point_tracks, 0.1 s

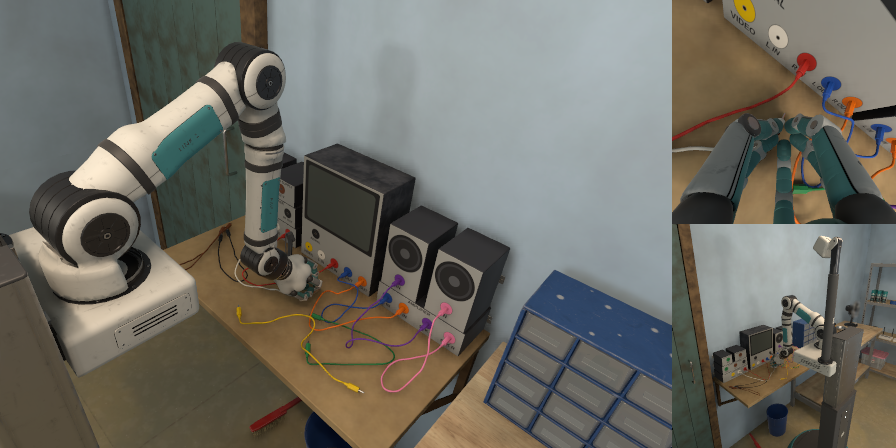R -72 165 1206, 40 36 84, 54 65 -53, 15, tips 0 -16 147, 15 -5 146, 9 12 146, -9 13 146, -14 -4 146. Base. Camera 853, 7 -83 -55
0: (287.6, 271.2, 1.105)
1: (305.9, 278.1, 1.216)
2: (312.4, 287.1, 1.197)
3: (0.000, -0.016, 0.147)
4: (0.015, -0.005, 0.146)
5: (0.009, 0.012, 0.146)
6: (-0.009, 0.013, 0.146)
7: (-0.014, -0.004, 0.146)
base: (0.000, 0.000, 0.000)

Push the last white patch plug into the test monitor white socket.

0: (291.0, 270.6, 1.116)
1: (308.8, 277.5, 1.227)
2: (315.2, 286.5, 1.208)
4: (0.015, -0.004, 0.147)
5: (0.009, 0.012, 0.147)
6: (-0.009, 0.013, 0.147)
7: (-0.015, -0.004, 0.146)
